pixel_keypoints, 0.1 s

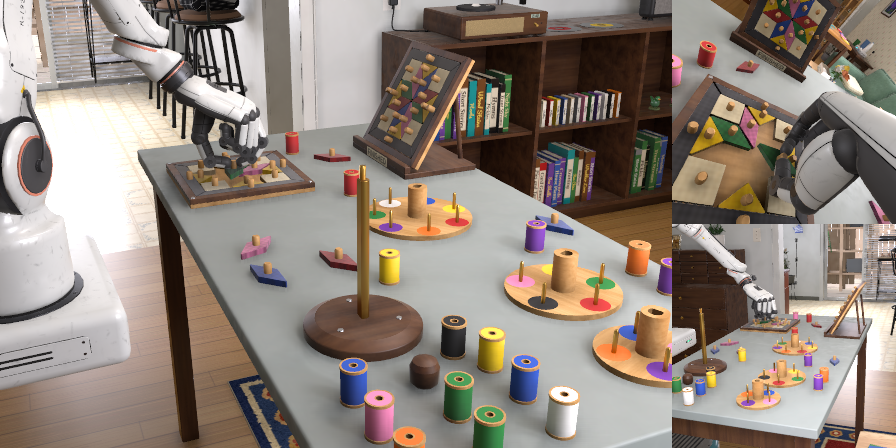R -191 -103 1470, 7 92 38, 99 -11 9, 0, tips 25 51 154, 26 79 157, 9 64 89, -14 61 80, -31 60 72. Base. Camera 1246, -1 -93 -37

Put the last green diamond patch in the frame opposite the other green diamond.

R392328502394421501404420501t501505498i501495497m500500500r500500500l501500500 B500500500
